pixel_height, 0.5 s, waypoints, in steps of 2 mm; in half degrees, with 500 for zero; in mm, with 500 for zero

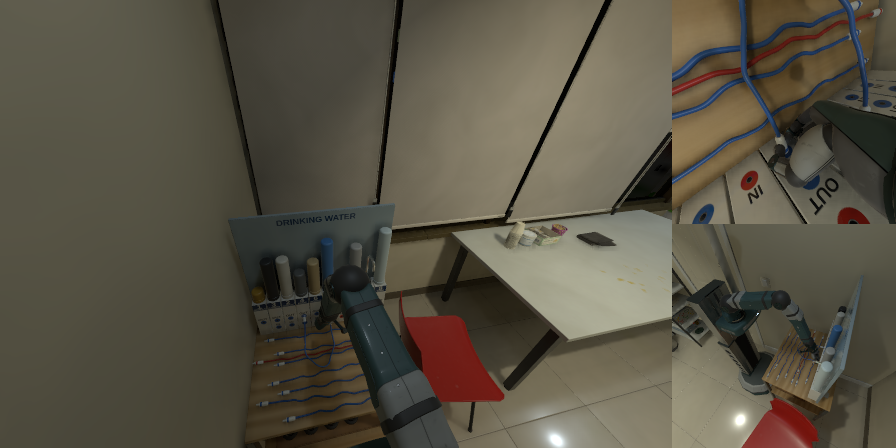R -25 940 638, 40 66 63, -80 59 -11, 0, tips 22 37 106, 18 59 109, 7 45 63. Camera 1775, 0 54 84, 100 0 0

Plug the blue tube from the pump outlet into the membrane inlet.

R330320418501500500500t500526480i507473477m500500500
